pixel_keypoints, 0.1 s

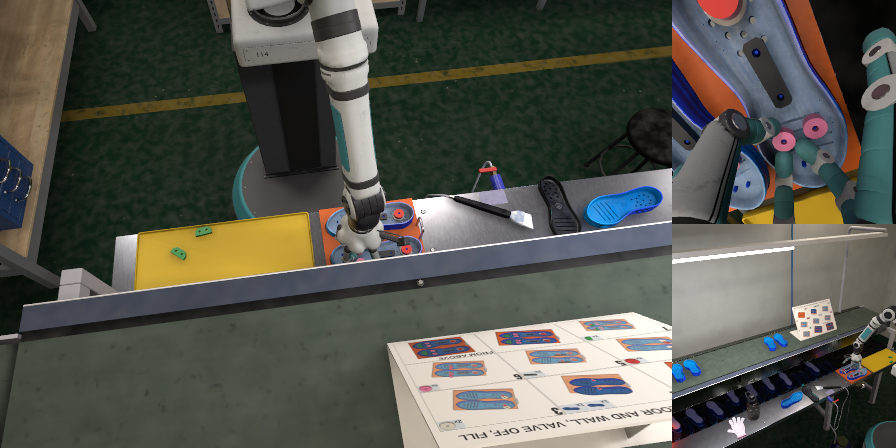R 56 62 1082, 1 44 90, -96 26 -12, 22, tips 0 -19 146, 99 -32 140, 11 15 146, -11 15 146, -98 -32 141. Base. Camera 1035, 0 -43 -90

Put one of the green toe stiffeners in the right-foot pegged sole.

R524502490530530491512537491t500497500i506498496m502503500r498503500l494498496
